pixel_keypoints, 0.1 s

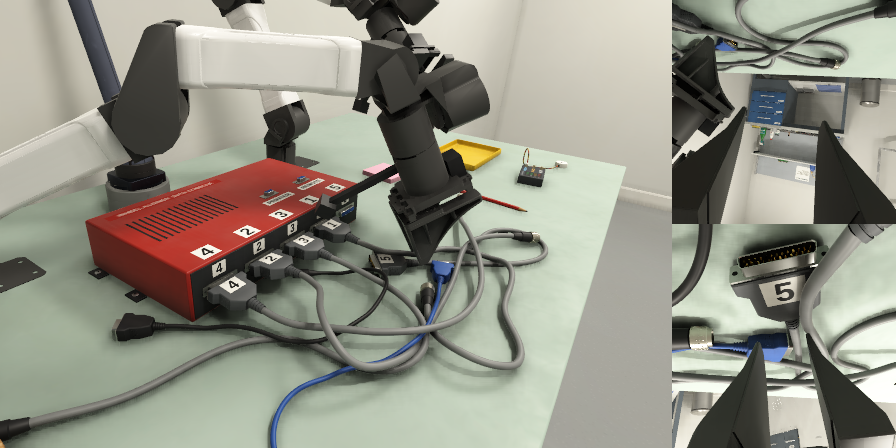R 112 37 616, 40 77 49, -17 -46 87, 34. L 135 -166 756, 38 87 -31, 86 -20 47, 57. Camera 334, 5 -89 -44

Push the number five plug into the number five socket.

R550431503583546521575527492 L550271500594349498562356501
